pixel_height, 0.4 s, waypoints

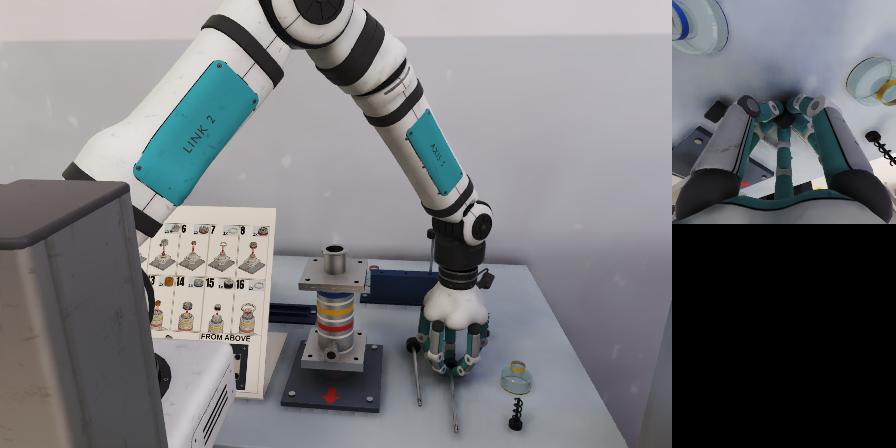R 185 501 714, 0 100 0, -15 0 -99, 17, tips 0 -15 146, 18 -6 148, 10 14 147, -10 14 147, -19 -6 148. Base. Camera 520, 0 34 94, 100 1 0

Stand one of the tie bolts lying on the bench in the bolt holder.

R449360024500500500483t500516488i472509478m485480482r516479480l527509479
